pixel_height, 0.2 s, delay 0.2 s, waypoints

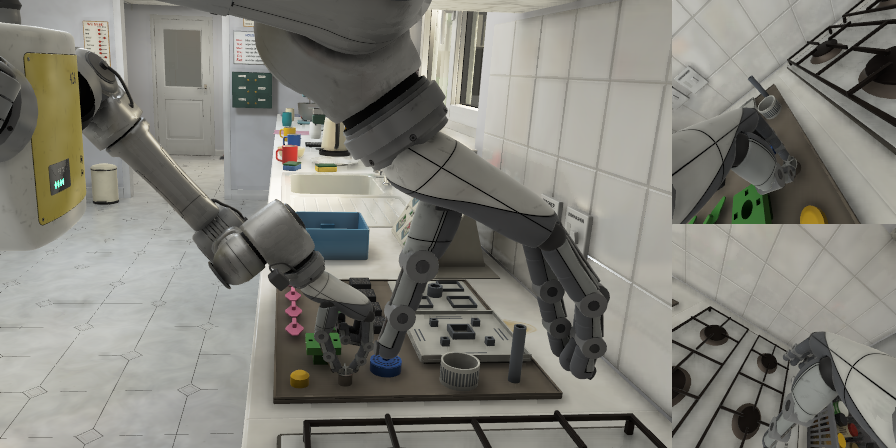R 103 178 376, 0 100 0, 100 0 -5, 104, tips 9 -10 133, 25 112 135, 6 113 135, -11 113 131. L 29 438 830, 0 100 -1, -100 0 -9, 3, tips 16 -37 133, 17 -65 135, 7 -48 72, -11 -45 64. Base. Camera 479, 1 25 97, 100 -3 0

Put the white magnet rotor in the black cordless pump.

R476338302500500501500m500500500 L345341075500499500497t501485495i503515495m500499495r500499497 B500500500
